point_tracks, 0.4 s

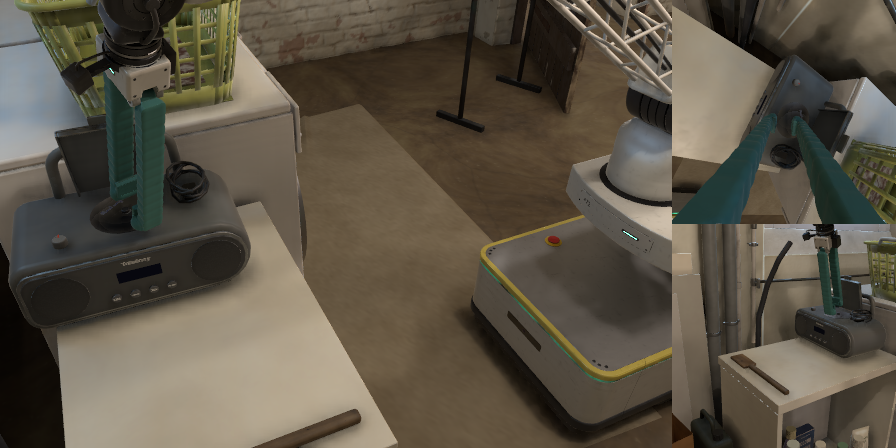R -318 -39 950, -26 55 79, -62 -73 30, 40. Camera 738, -2 -79 -61
0: (134.0, 149.9, 0.854)
1: (144.6, 212.3, 0.941)
2: (125.1, 185.5, 0.959)

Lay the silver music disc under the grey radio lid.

0: (146.8, 129.6, 0.782)
1: (157.0, 201.3, 0.873)
2: (124.1, 152.0, 0.890)
